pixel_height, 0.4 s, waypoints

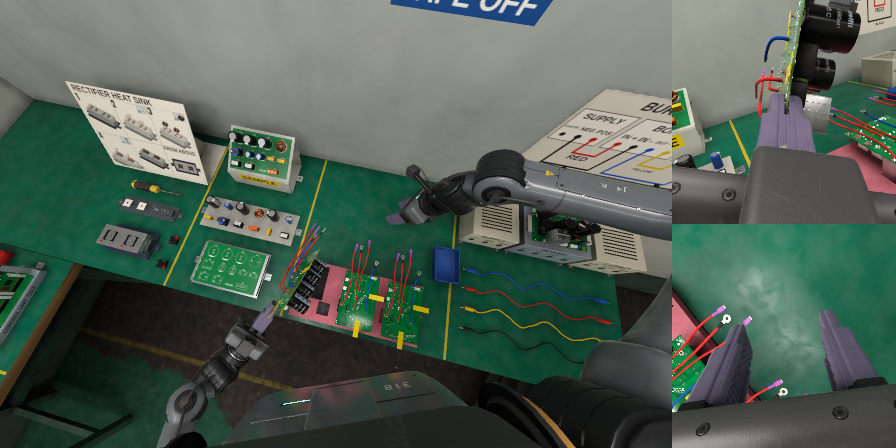R 181 616 238, -36 92 16, 66 13 74, 56. L -161 613 -24, 62 -20 76, 76 37 -53, 2. Base. Camera 817, 0 95 31, 100 0 0

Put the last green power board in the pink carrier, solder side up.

R410209184513460492500 L283310165550492573498 B500500500
